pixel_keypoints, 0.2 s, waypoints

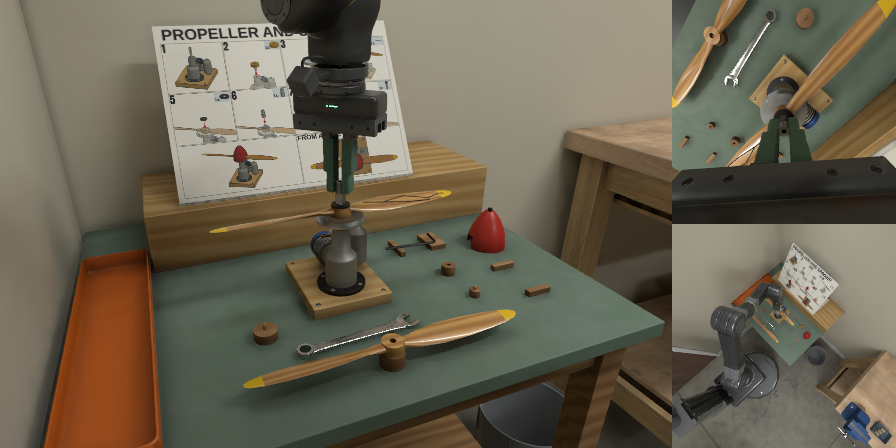R 6 -55 643, 1 91 42, -92 -16 36, 11. Base. Camera 396, -1 -91 -42

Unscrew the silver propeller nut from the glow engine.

R503302500511436510496438490 B500500500
